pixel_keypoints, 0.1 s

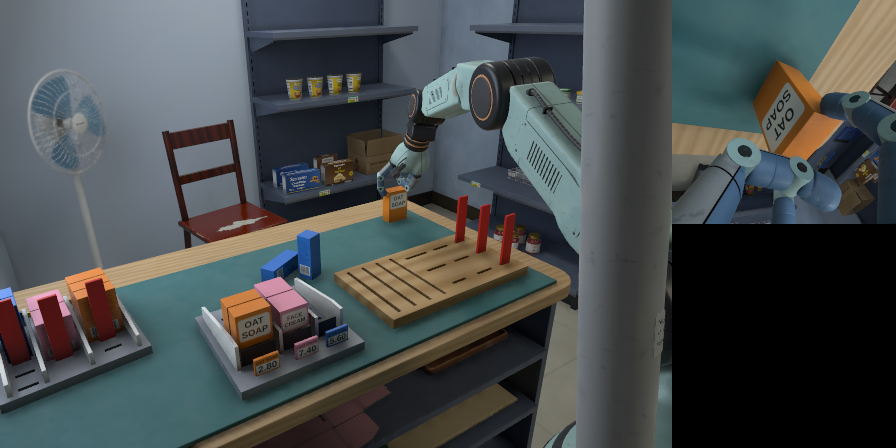R 164 -79 1256, -16 72 68, -46 -66 60, 56, tips 0 28 101, 35 19 147, -36 20 147. Base. Camera 1378, -3 -92 -40

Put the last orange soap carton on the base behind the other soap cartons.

R575391497569460501557437494t500501500i495499500m503499500 B500500500
